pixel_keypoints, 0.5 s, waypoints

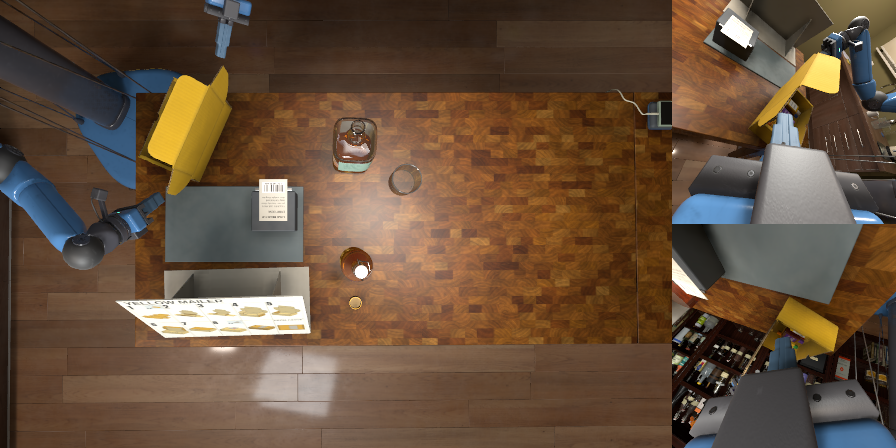R -452 -62 1013, 34 -54 77, -88 11 47, 0. L -277 -414 963, -28 87 40, -86 -5 -50, 0. Base. Camera 1175, 1 -2 -100

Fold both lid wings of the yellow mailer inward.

R290526514331480489326477488 L397161519390240539397243525 B500500500
